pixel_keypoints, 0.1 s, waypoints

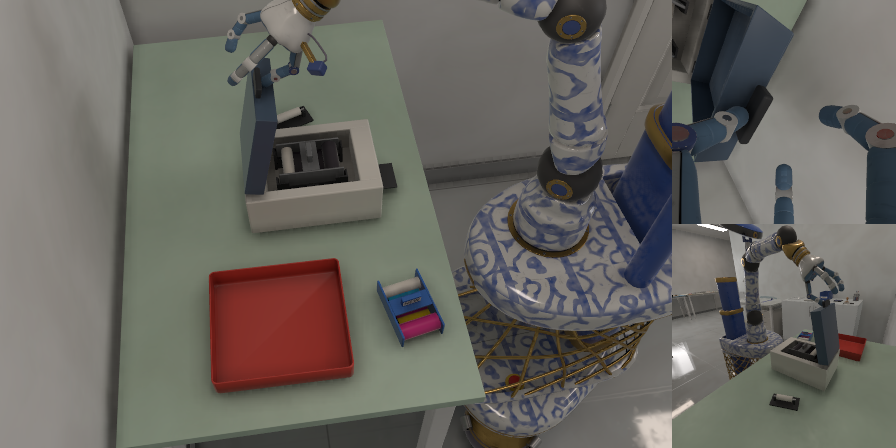R -149 -258 1150, -68 50 53, -72 -32 -62, 73, tips 0 -45 146, 39 22 147, -38 22 147. Base. Camera 1137, -2 -58 -82

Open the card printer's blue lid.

R429196495405285494361249496t500502500i500500500m500500500 B501500500
